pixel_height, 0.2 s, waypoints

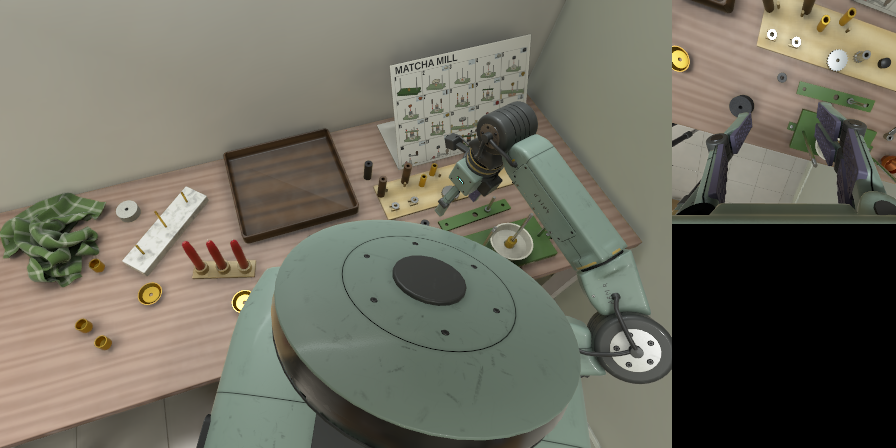R 250 748 497, -8 99 10, 82 1 57, 74. Base. Camera 941, -1 86 51, 100 1 0

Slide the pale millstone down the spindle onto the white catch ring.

R429193188501496500500 B500500500
